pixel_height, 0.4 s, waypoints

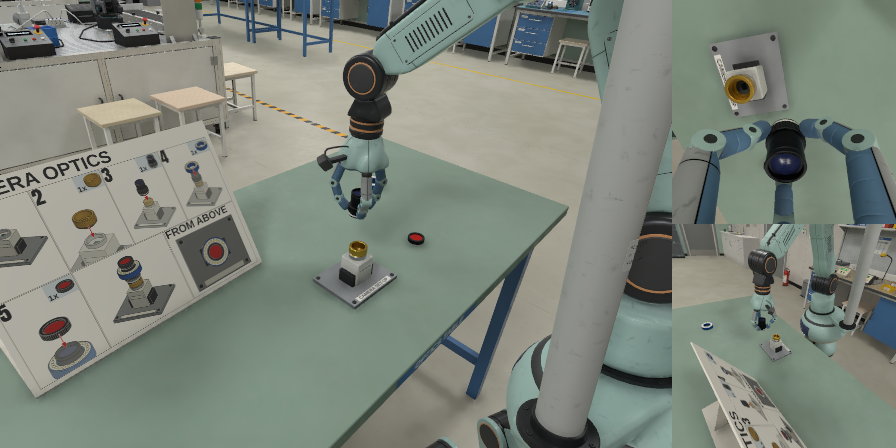R 65 421 721, 0 100 0, -13 0 99, 34, tips 0 -23 146, 23 13 146, -22 13 146. Base. Camera 551, 3 54 84, 100 -5 0

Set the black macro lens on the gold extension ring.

R361217139499467500485t500509496i488494495m513493494 B500500500
